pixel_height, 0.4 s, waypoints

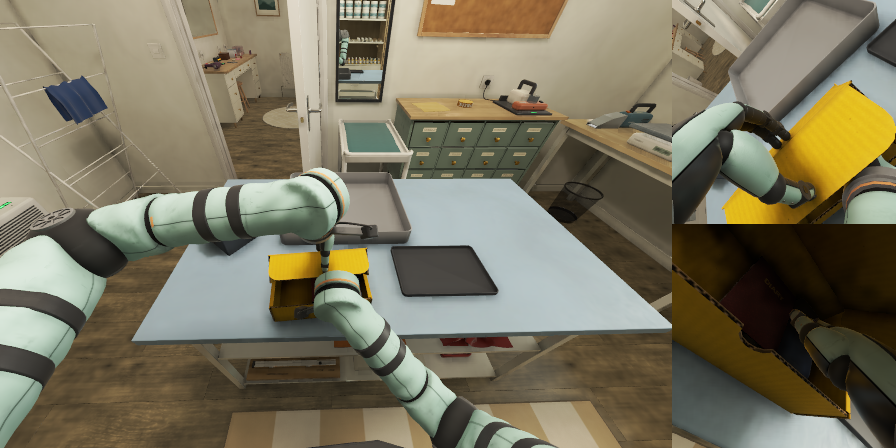R 35 531 277, 15 98 -10, 14 8 99, 27, tips 46 87 62, 22 122 79, 3 131 82. L -19 366 300, 2 99 -16, 10 -16 -98, 51, tips 12 -8 104, 18 -71 105, 3 -71 105. Base. Head -5 34. Camera 554, 1 68 74, 100 -1 0

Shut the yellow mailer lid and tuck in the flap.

R343308019496500499486t500500500i500497503m502493508 L323255187500500500499t500500500i500500500m500501500 B500500500 E500501
